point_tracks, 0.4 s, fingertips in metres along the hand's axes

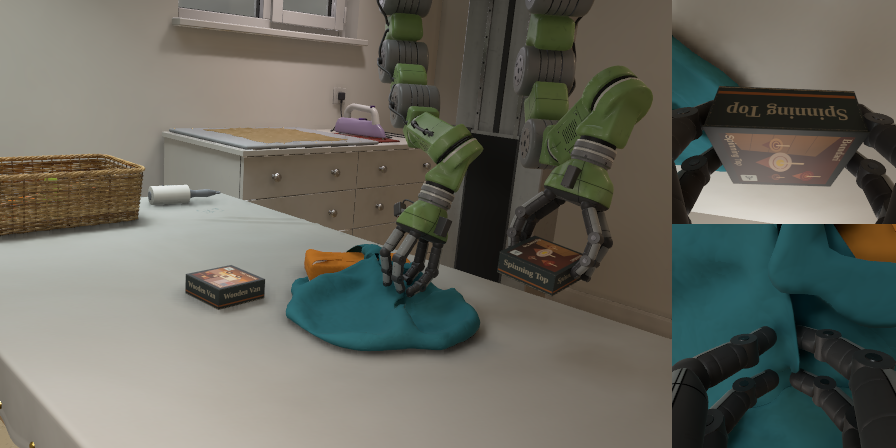R 113 105 1130, -38 93 1, 75 30 59, 8, tips 18 -12 146, 18 12 147, -18 12 147, -18 -12 147. L 319 50 966, -36 93 8, 68 32 -66, 86, tips 18 52 146, 18 -50 146, -18 -51 147, -18 52 146. Camera 1123, 7 -97 -23
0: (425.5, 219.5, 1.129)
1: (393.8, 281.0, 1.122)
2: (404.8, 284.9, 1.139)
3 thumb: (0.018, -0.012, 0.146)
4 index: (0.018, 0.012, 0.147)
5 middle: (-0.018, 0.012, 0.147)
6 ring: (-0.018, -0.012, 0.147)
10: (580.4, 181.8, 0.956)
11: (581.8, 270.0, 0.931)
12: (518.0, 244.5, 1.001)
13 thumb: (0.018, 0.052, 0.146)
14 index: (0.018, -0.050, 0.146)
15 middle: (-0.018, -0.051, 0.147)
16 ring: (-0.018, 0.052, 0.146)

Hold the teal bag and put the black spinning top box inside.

0: (425.5, 219.4, 1.129)
1: (395.4, 281.5, 1.125)
2: (403.3, 284.3, 1.136)
3 thumb: (0.018, -0.006, 0.146)
4 index: (0.018, 0.002, 0.147)
5 middle: (-0.018, 0.004, 0.147)
6 ring: (-0.018, -0.004, 0.147)
10: (580.4, 181.7, 0.956)
11: (577.1, 268.0, 0.936)
12: (522.2, 246.1, 0.996)
13 thumb: (0.018, 0.033, 0.146)
14 index: (0.018, -0.020, 0.143)
15 middle: (-0.018, -0.021, 0.144)
16 ring: (-0.018, 0.021, 0.144)
